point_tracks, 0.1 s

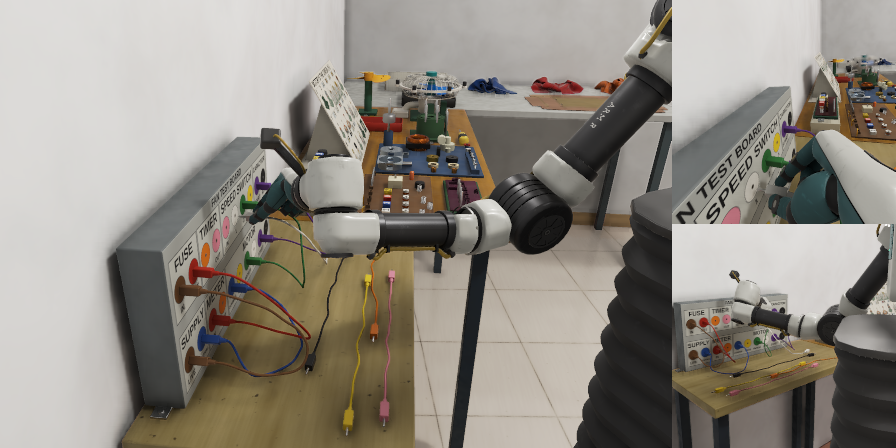R -129 -19 899, -68 53 50, 15 -56 81, 2, tips 15 34 125, 16 57 126, 7 45 66, -10 41 59, -22 40 53. Base. Camera 532, 0 -91 -42
0: (304.8, 170.0, 0.839)
1: (255.6, 215.4, 0.890)
2: (259.1, 208.3, 0.908)
3: (0.015, 0.034, 0.125)
4: (0.016, 0.057, 0.126)
5: (0.007, 0.045, 0.066)
6: (-0.010, 0.041, 0.059)
7: (-0.022, 0.040, 0.053)
base: (0.000, 0.000, 0.000)

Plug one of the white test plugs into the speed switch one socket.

0: (300.7, 169.8, 0.841)
1: (251.7, 214.6, 0.893)
2: (255.0, 208.1, 0.909)
3: (0.016, 0.042, 0.123)
4: (0.017, 0.048, 0.124)
6: (-0.010, 0.042, 0.059)
7: (-0.021, 0.041, 0.052)
